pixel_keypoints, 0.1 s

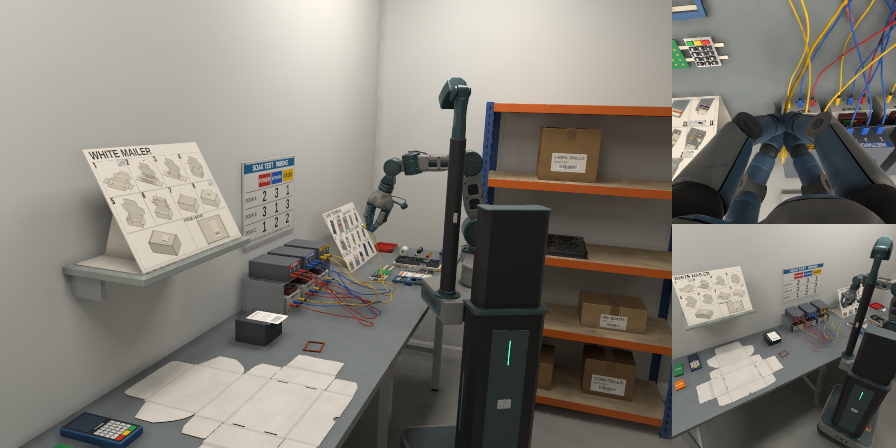R 145 11 2263, -31 90 32, -90 -17 -40, 0, tips 0 -7 160, 9 0 160, 0 8 160, -9 0 160. Base. Camera 731, 3 -98 -20

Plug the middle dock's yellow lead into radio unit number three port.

R534469510528510508523509508t500542464i444500440m500446442r556500440 B500500500
